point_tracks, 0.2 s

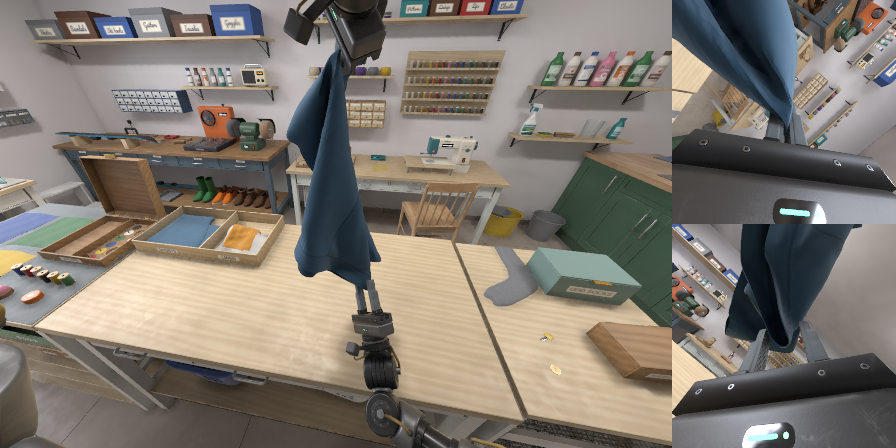R 77 165 603, -16 -96 25, 49 -30 -82, 43. L 13 -281 395, -7 -1 100, -43 -90 -4, 4. Base. Camera 1571, 0 -82 -57
0: (372.7, 332.2, 0.573)
1: (356.9, 285.0, 0.628)
2: (370.8, 283.3, 0.577)
10: (352.0, -4.7, 0.275)
11: (339.3, 57.0, 0.394)
12: (345.2, 69.9, 0.395)
base: (0.000, 0.000, 0.000)

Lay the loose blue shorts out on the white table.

0: (372.8, 332.1, 0.573)
1: (356.9, 285.0, 0.628)
2: (370.7, 283.3, 0.577)
10: (352.3, -5.6, 0.274)
11: (340.0, 57.7, 0.393)
12: (344.8, 68.3, 0.394)
